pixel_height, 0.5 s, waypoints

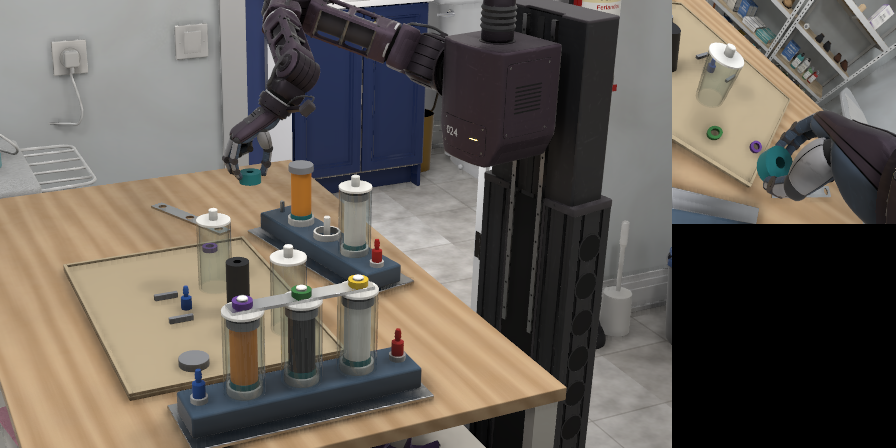R -151 695 1929, 0 100 0, -94 0 -34, 33, tips 13 16 104, 20 61 105, 5 61 106, -9 34 48, -18 34 43. Base. Camera 847, 0 38 92, 100 -1 0

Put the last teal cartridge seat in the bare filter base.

R308164177500488500485t501515497i499493499m500491497r500501499l500501500 B500500500
